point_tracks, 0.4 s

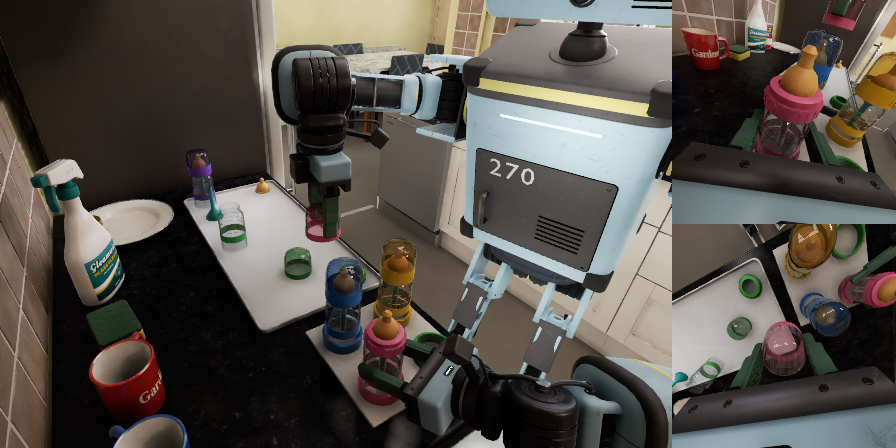R -21 -6 623, 0 85 52, 37 49 -79, 53. L 64 191 557, -74 -10 67, 65 -39 66, 56. Base. Camera 516, 1 -86 -52
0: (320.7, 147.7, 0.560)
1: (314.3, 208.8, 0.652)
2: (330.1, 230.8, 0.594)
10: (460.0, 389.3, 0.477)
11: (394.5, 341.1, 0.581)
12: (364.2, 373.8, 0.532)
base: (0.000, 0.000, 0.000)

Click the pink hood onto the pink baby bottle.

0: (356.1, 165.6, 0.485)
1: (340.9, 234.1, 0.572)
2: (367.0, 257.8, 0.522)
10: (460.2, 389.3, 0.476)
11: (393.6, 342.2, 0.580)
12: (365.5, 372.6, 0.533)
